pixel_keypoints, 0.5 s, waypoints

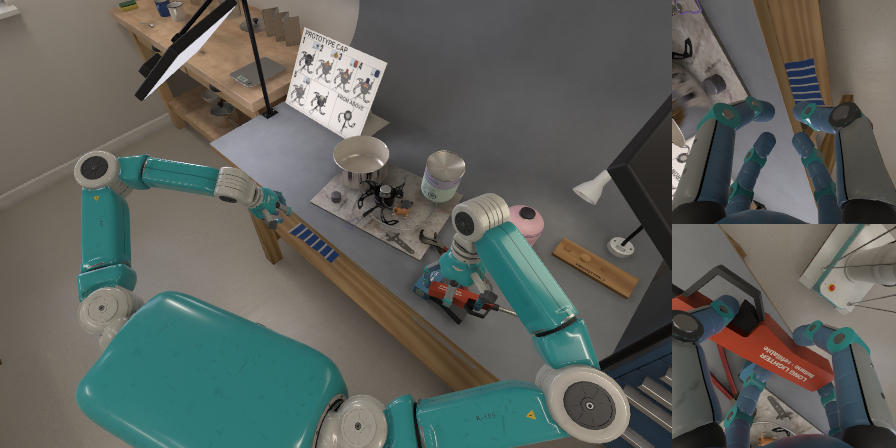R 241 146 733, 0 74 67, -84 -37 40, 89, tips 0 -53 123, 19 0 123, 0 50 123, -21 0 123. L -156 -32 1005, 41 27 87, -18 96 -21, 25, tips 0 19 123, 19 0 123, 0 -19 123, -19 0 123. Base. Camera 1737, -5 -61 -79

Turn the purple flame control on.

R603511557613571579570574512t500506500i495502498m500495500r506502498 L440473504463497510472473493t500500500i500500500m500500500r500500500 B500500500
